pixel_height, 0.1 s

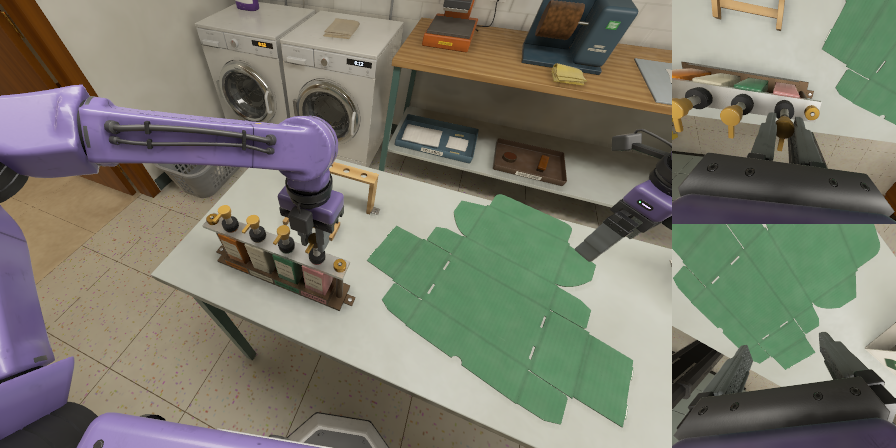R 452 394 283, 0 100 0, 90 0 43, 94. L -39 446 319, 0 100 0, 91 0 -41, 24. Base. Camera 651, 0 78 63, 100 0 0

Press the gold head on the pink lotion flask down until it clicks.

R608238257500500500501 L314240201500500500476 B500500500
